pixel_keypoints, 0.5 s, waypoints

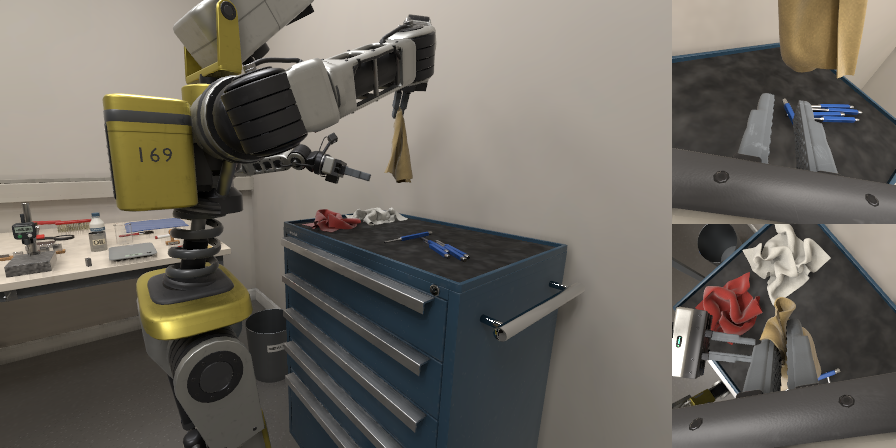R 177 -316 913, -8 73 68, 99 -2 13, 7. L 88 -138 933, 94 30 -13, -17 11 -98, 19. Base. Camera 614, 0 -98 -20

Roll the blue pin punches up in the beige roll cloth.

R571269508555334503560334506 L497399487533414471535420472 B500500500
